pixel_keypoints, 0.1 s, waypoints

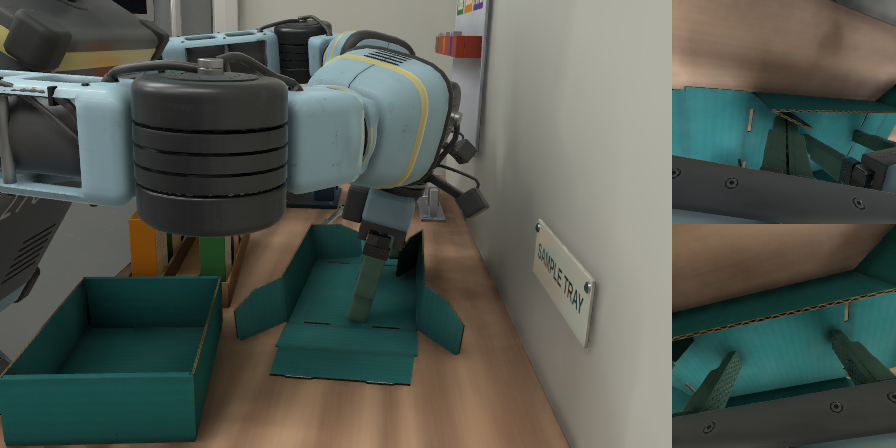R 30 74 737, -25 92 29, -11 27 -96, 95. L 75 31 829, -5 99 -16, -11 -17 -98, 0. Base. Camera 1124, 2 -96 -27

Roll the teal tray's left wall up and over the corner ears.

R555476508530597510521659506 L531385503526521501527526506 B500500500
